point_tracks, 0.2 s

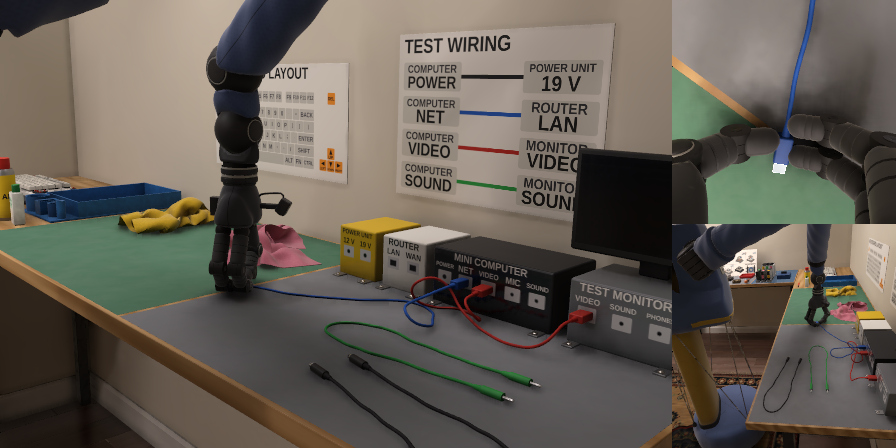R -160 107 1176, -2 98 20, -21 20 -96, 7, tips 0 -16 158, 15 12 159, -15 15 160. Base. Camera 345, 1 -98 -20
0: (239.0, 216.3, 1.151)
1: (242.5, 284.3, 1.188)
2: (237.2, 288.8, 1.163)
3: (0.000, -0.016, 0.158)
4: (0.015, 0.012, 0.159)
5: (-0.015, 0.015, 0.160)
base: (0.000, 0.000, 0.000)

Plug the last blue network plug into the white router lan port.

0: (239.0, 216.3, 1.151)
1: (241.9, 284.8, 1.185)
2: (237.9, 288.2, 1.166)
3: (0.000, -0.003, 0.151)
4: (0.015, 0.002, 0.154)
5: (-0.015, 0.003, 0.155)
